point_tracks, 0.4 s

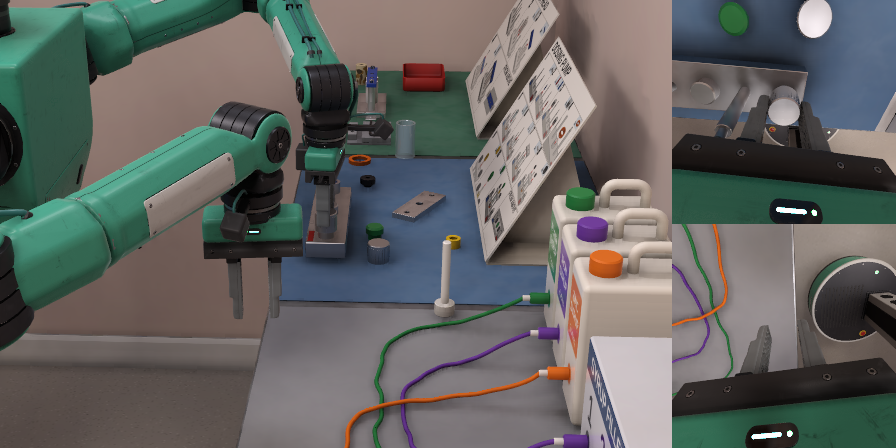R -93 96 1294, 1 91 41, -100 3 -4, 31. L -17 -16 1770, 0 92 40, -14 40 -91, 34. Base. Camera 760, 0 -92 -40
0: (251.4, 210.8, 1.245)
1: (277.0, 304.3, 1.295)
2: (233.5, 305.6, 1.293)
10: (324.4, 141.7, 1.722)
11: (322.0, 219.3, 1.746)
12: (327.1, 206.3, 1.794)
base: (0.000, 0.000, 0.000)

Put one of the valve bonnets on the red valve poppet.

0: (251.6, 211.3, 1.245)
1: (277.1, 304.8, 1.295)
2: (233.7, 306.0, 1.293)
10: (324.2, 143.0, 1.722)
11: (313.4, 216.6, 1.760)
12: (335.3, 211.1, 1.781)
